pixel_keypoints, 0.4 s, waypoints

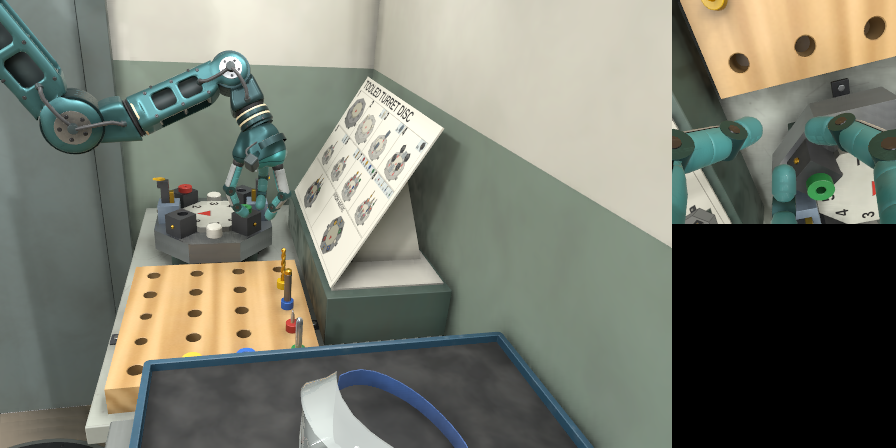R -144 -29 979, -10 90 43, -85 -30 44, 36, tips 0 -26 152, 23 13 152, -23 13 152. Base. Camera 1387, 6 -91 -42

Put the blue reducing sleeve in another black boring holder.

R434431325446547334415527340t500500500i500500500m500501500 B500500500
